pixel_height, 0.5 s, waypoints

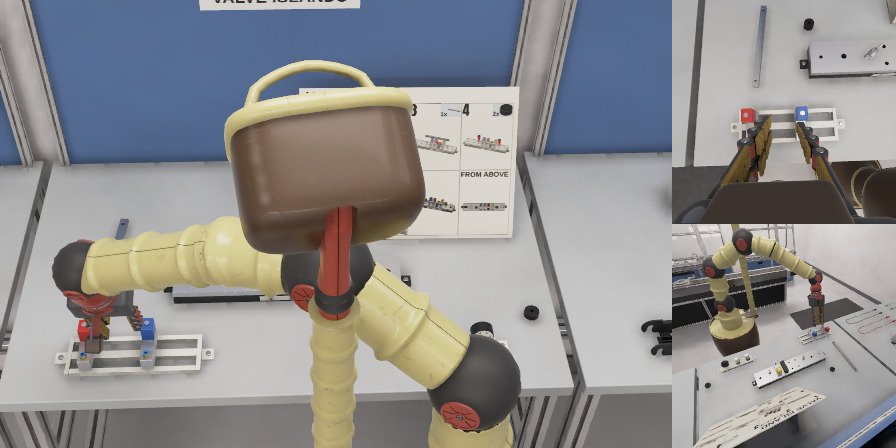R -350 1274 1008, -1 92 39, 100 -1 5, 40. Base. Camera 1386, 1 72 70, 100 -1 0

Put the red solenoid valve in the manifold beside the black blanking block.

R075340099500500501500 B500500500
